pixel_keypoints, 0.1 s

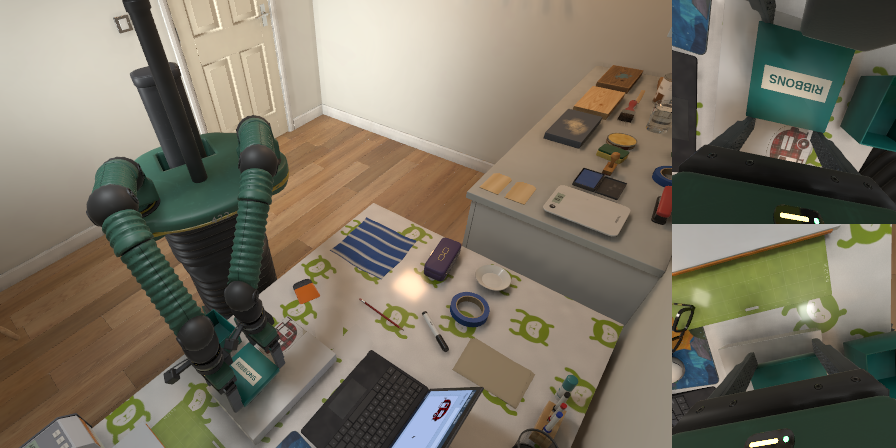R -280 422 981, 4 76 65, -76 -40 51, 94. L -186 344 1058, 9 71 70, -76 -40 51, 94. Base. Camera 1026, -6 -74 -67

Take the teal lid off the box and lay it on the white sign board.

R379718516404773517378735513 L421661513418679509444712514 B500500500
